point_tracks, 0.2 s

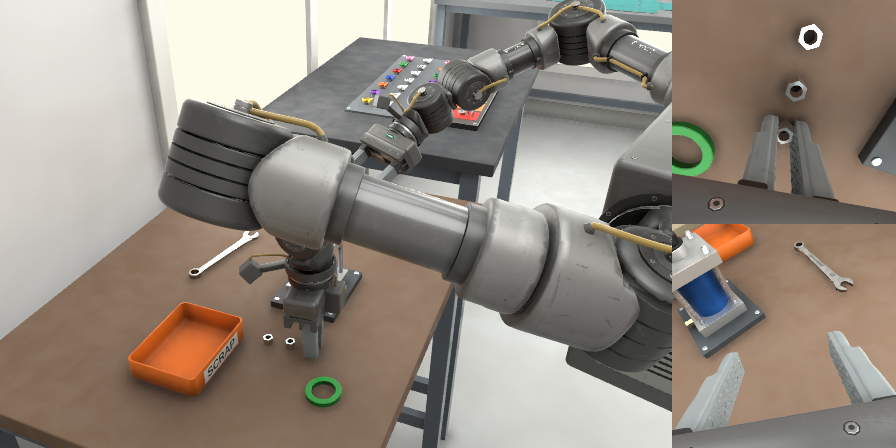R 36 -73 1178, -69 70 -17, -60 -42 68, 70. L -33 177 940, 0 85 52, 26 -51 82, 12. Base. Camera 658, 0 -85 -53
0: (398.3, 138.9, 1.199)
1: (369.9, 192.6, 1.148)
2: (339.6, 174.1, 1.209)
10: (310.2, 277.5, 0.877)
11: (315.3, 336.4, 0.953)
12: (309.0, 350.8, 0.927)
base: (0.000, 0.000, 0.000)

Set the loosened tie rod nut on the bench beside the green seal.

0: (398.3, 139.0, 1.200)
1: (369.9, 192.7, 1.148)
2: (339.6, 174.2, 1.209)
10: (310.2, 278.1, 0.878)
11: (316.6, 333.7, 0.960)
12: (307.5, 354.9, 0.921)
